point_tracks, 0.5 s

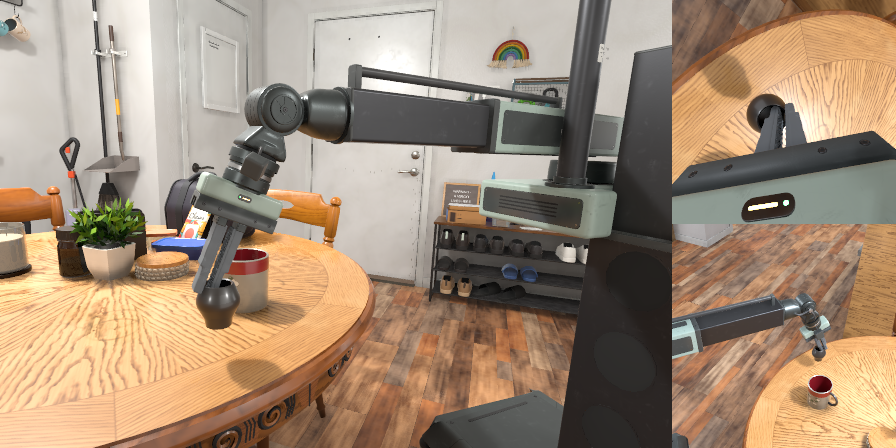R -179 83 545, -37 93 0, -81 -32 -49, 7. Camera 300, 3 -98 -19
0: (236.9, 201.9, 0.545)
1: (214.6, 285.5, 0.552)
2: (195.4, 280.6, 0.539)

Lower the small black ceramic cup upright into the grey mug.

0: (235.3, 159.8, 0.533)
1: (210.3, 245.0, 0.539)
2: (195.8, 240.7, 0.529)
